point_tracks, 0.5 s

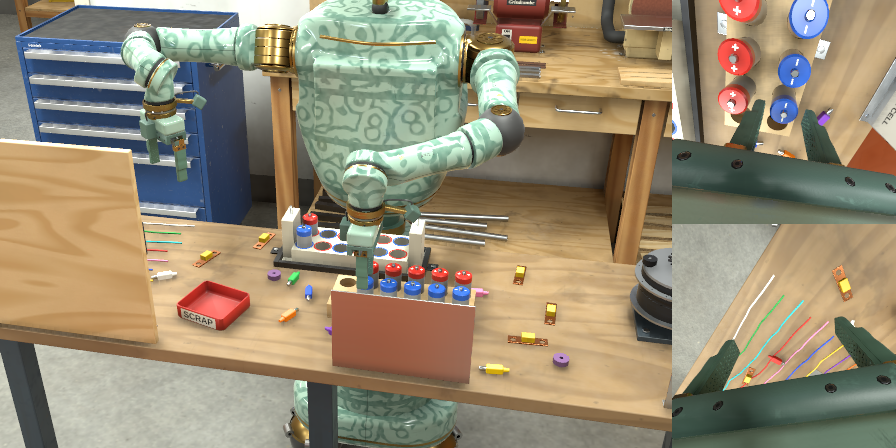R -362 -124 1757, 1 87 49, 63 37 -68, 110. L 54 96 1530, 1 87 49, -22 48 -85, 43. Base. Camera 917, -1 -87 -49
0: (160.3, 113.0, 1.698)
1: (152.4, 155.8, 1.801)
2: (182.1, 175.2, 1.713)
10: (364.6, 218.0, 1.472)
11: (360.7, 283.1, 1.503)
12: (367.1, 265.3, 1.557)
base: (0.000, 0.000, 0.000)

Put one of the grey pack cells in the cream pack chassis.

0: (160.3, 112.9, 1.699)
1: (152.4, 155.8, 1.801)
2: (182.1, 175.2, 1.713)
10: (364.5, 225.6, 1.480)
11: (362.9, 283.9, 1.530)
12: (364.9, 278.2, 1.547)
